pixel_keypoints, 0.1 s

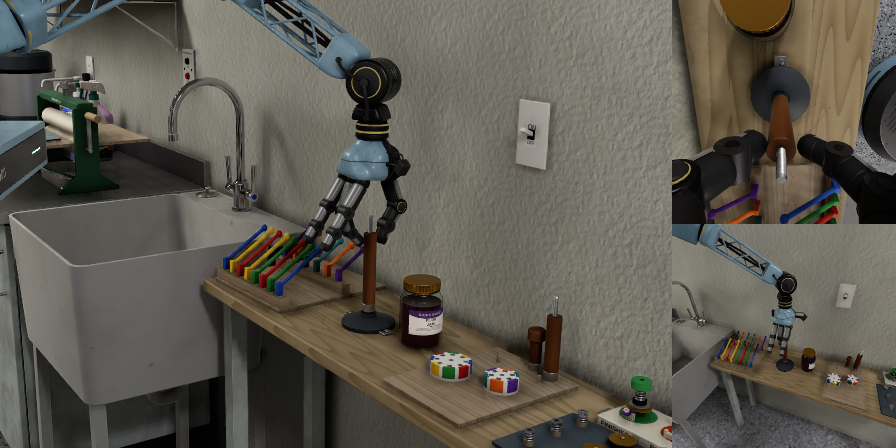R 60 18 1655, -2 97 23, -85 10 -51, 25, tips 0 -27 175, 30 108 170, 0 22 177, -30 108 170. Camera 612, 1 -97 -25

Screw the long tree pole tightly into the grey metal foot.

R535417499540509504525517494t500499500i500500500m500501500r500500500
